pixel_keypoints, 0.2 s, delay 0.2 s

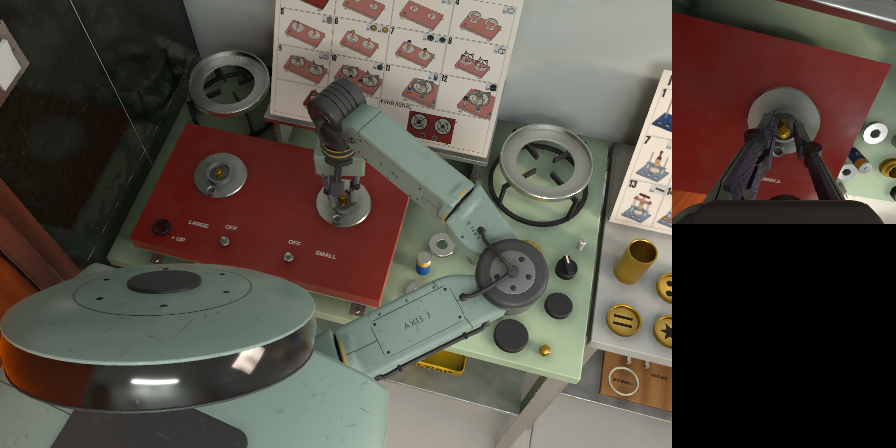R 13 -57 1253, 5 49 87, 100 5 -8, 24. Base. Camera 1918, -5 -49 -87

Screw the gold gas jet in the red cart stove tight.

R503396500500452499511453501 B500500500
